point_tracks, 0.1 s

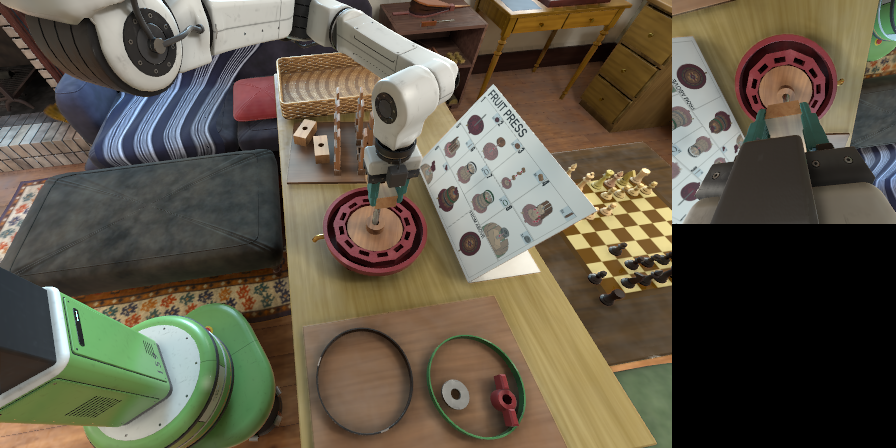R 104 -58 634, 2 57 82, -99 14 -8, 45. Base. Camera 705, -1 -57 -82
0: (392.3, 151.6, 0.535)
1: (399.4, 193.1, 0.637)
2: (369.2, 197.3, 0.631)
base: (0.000, 0.000, 0.000)

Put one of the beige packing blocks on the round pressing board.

0: (389.8, 165.7, 0.563)
1: (395.0, 203.6, 0.664)
2: (370.0, 207.1, 0.660)
